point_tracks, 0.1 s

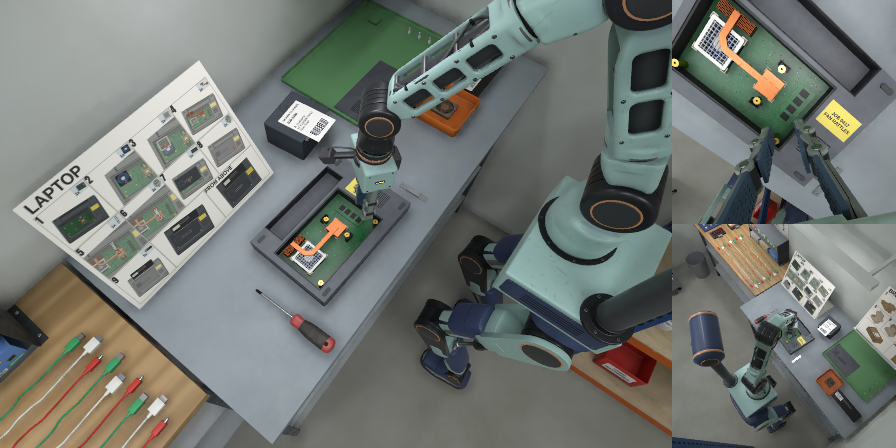R 60 -41 918, -3 48 88, -26 -85 45, 29. Base. Camera 884, 0 -45 -89
0: (369.2, 170.4, 0.812)
1: (366.8, 213.2, 0.907)
2: (360.2, 194.1, 0.929)
base: (0.000, 0.000, 0.000)

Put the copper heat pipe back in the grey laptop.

0: (390.5, 159.2, 0.827)
1: (382.8, 202.4, 0.921)
2: (382.9, 183.2, 0.944)
